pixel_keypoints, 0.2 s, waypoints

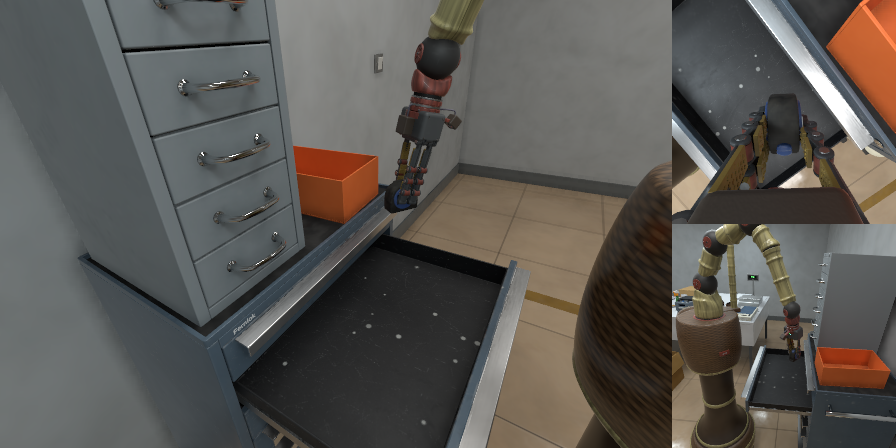R 152 -73 748, -16 90 41, -35 -44 83, 31. Camera 606, -6 -87 -49

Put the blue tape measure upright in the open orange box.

R567340522557421539553417504
